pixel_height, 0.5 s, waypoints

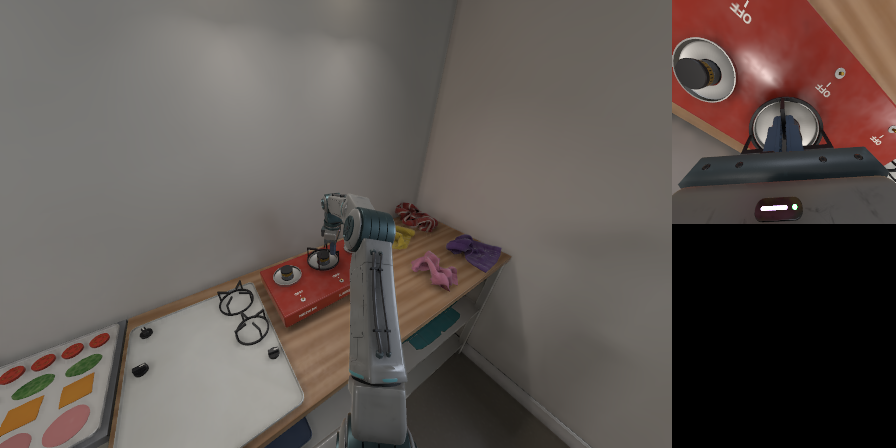R -12 580 749, 0 100 0, -20 0 -98, 5. Base. Camera 711, 0 51 86, 100 0 0

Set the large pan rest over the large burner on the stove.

R332252121500500500495
